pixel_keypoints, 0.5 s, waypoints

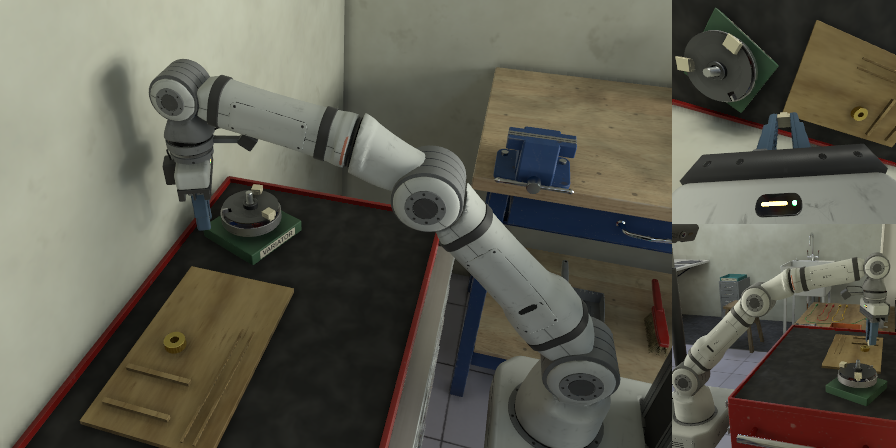R -215 -10 963, 0 79 62, 13 61 -78, 17. Base. Camera 708, 0 -78 -62

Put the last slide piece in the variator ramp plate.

R377366579384449569387462577 B500500500
